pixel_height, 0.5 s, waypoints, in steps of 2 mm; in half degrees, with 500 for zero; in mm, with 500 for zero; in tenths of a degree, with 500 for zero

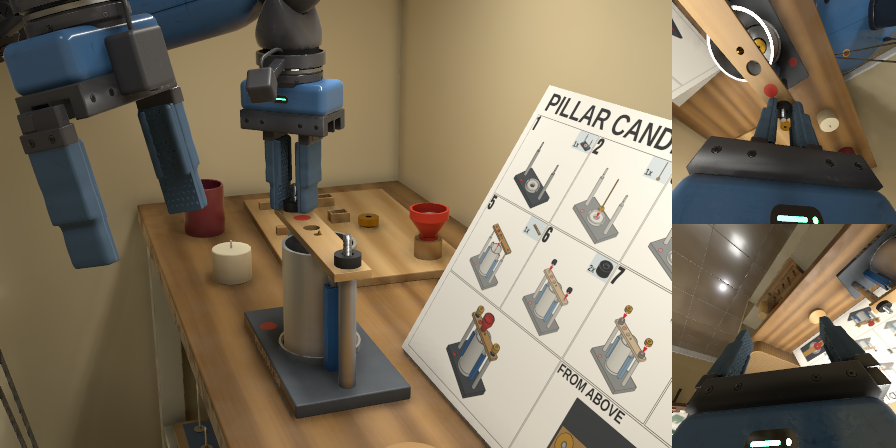R -126 172 523, 24 97 -6, 37 -3 93, 94. L -44 259 855, 0 100 0, -90 0 44, 21. Base. Camera 1254, 0 32 95, 100 0 0

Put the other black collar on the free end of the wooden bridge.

R141217541 L293193499499500501513 B500500500
